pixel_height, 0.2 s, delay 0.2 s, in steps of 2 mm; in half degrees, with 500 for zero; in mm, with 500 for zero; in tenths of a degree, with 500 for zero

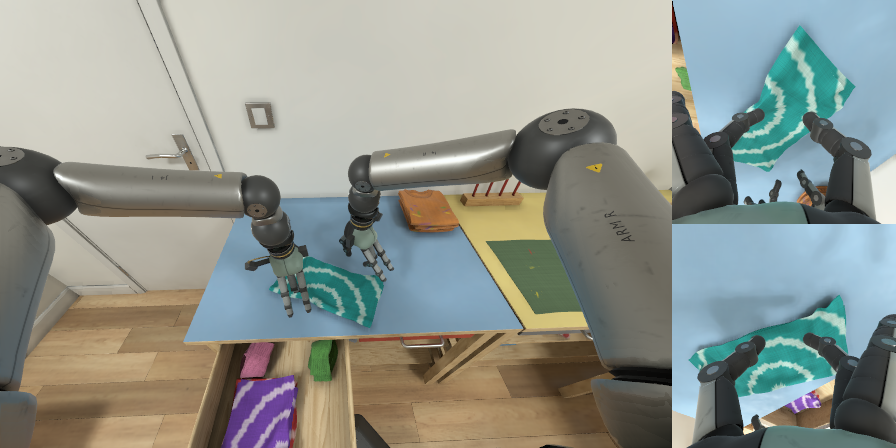R 66 551 430, -1 100 1, 79 1 -62, 44, tips 0 -31 145, 23 102 130, 0 30 147, -23 103 129. L -115 543 359, 6 99 15, -23 -14 96, 45, tips 0 32 145, 23 -103 129, 0 -31 147, -23 -103 129. Base. Camera 1411, 0 69 73, 100 0 0

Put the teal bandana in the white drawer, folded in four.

R350257428499492499500t500500500i500502499m500500500r500500500 L299282431502468494501t500500500i500501501m500500500r500500500 B500500500
